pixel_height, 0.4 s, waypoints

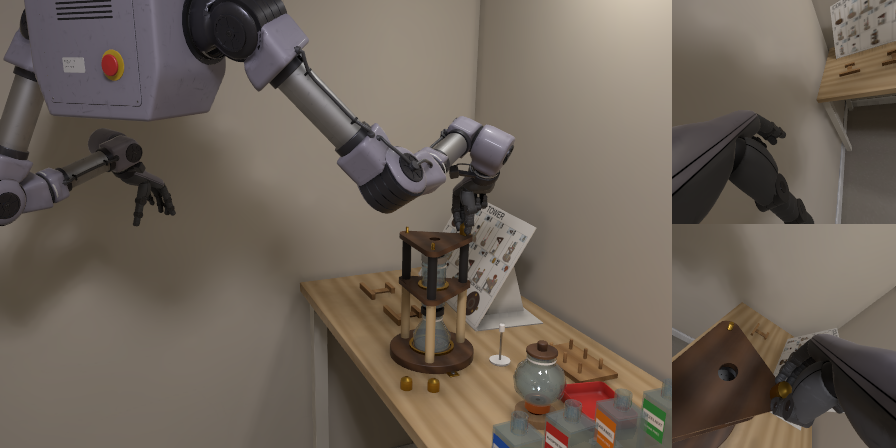R 288 401 1381, 1 100 -1, -18 1 98, 18, tips 15 31 124, 22 63 125, 5 64 125, -12 42 56, -28 39 51. L -470 415 1558, 1 100 0, -47 0 -88, 96, tips 15 12 123, 26 -105 124, 5 -106 125, -16 -106 122, -40 -102 103. Base. Camera 706, 0 27 96, 100 1 0

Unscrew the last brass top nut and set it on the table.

R465225306500407501485t502514496i499492498m500492497r500501499l500501499 L153215291 B500500500
